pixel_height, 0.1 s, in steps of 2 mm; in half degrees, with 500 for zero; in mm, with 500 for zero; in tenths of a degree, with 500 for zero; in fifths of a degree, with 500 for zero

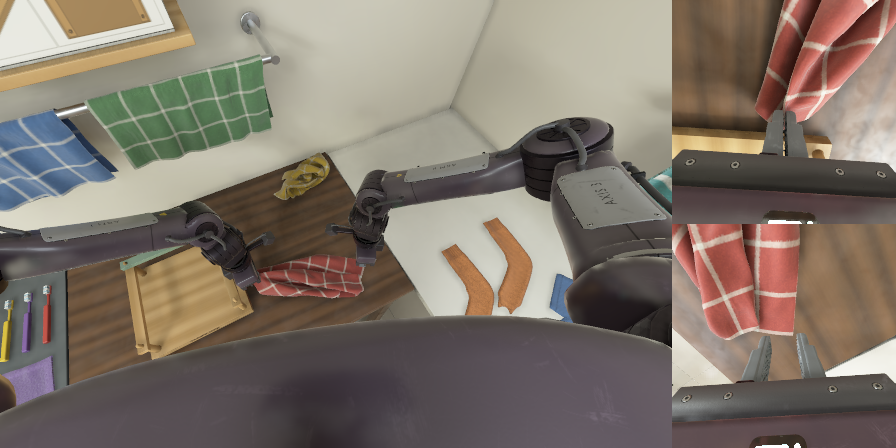R 76 720 302, 0 100 0, 5 0 100, 29. L -222 724 247, 7 100 3, 46 -1 -89, 2. Base. Head -8 60. Camera 1556, 0 87 49, 100 0 0

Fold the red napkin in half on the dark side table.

R361260412500511500500 L254275416500500500501 B500500500
